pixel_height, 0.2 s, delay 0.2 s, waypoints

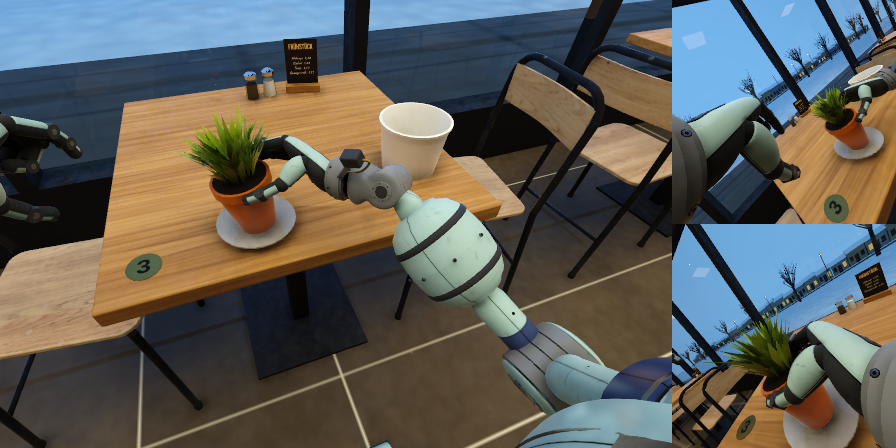R -137 326 439, -93 32 -20, -27 -22 94, 80, tips 15 3 125, 19 100 126, 5 97 125, -13 105 121. L -310 239 312, 14 84 53, -20 54 -81, 39, tips 15 -10 124, 15 -84 126, 7 -44 74, -10 -40 66. Camera 443, 0 70 71, 100 0 0

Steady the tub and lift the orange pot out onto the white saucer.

R257179108496500517486t502520500i502494501m498497500r502494501 L056180204500500500501t500500500i500500500m500500500r500499500
